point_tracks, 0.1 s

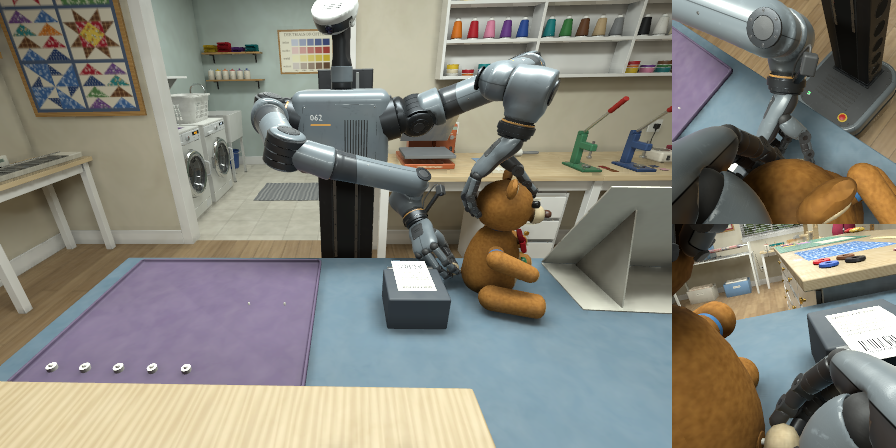R 284 104 795, 67 74 3, -41 40 -82, 22, tips 16 28 123, 25 65 125, 6 66 124, -14 43 56. L 353 -53 696, 44 85 27, 85 -30 -44, 96, tips 18 13 121, 29 -103 123, 6 -107 124, -17 -98 121. Base. Camera 469, -2 -91 -42
0: (418.9, 229.2, 0.791)
1: (452.4, 261.5, 0.812)
2: (450.4, 270.1, 0.778)
3: (0.016, 0.028, 0.123)
4: (0.025, 0.065, 0.125)
5: (0.006, 0.066, 0.124)
6: (-0.014, 0.043, 0.056)
10: (482.5, 146.7, 0.663)
11: (530.5, 188.9, 0.671)
12: (472.3, 207.0, 0.721)
13: (0.018, 0.013, 0.121)
14: (0.029, -0.103, 0.123)
15: (0.006, -0.107, 0.124)
16: (-0.017, -0.098, 0.121)
base: (0.000, 0.000, 0.000)

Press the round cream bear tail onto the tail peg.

0: (421.5, 230.1, 0.789)
1: (454.7, 264.0, 0.803)
2: (453.5, 269.5, 0.782)
3: (0.021, 0.060, 0.110)
4: (0.023, 0.045, 0.117)
5: (0.006, 0.050, 0.117)
6: (-0.013, 0.043, 0.056)
10: (484.3, 152.1, 0.665)
11: (528.7, 195.3, 0.677)
12: (475.2, 210.8, 0.723)
13: (0.019, -0.035, 0.121)
14: (0.026, -0.067, 0.125)
15: (0.003, -0.081, 0.124)
16: (-0.017, -0.091, 0.122)
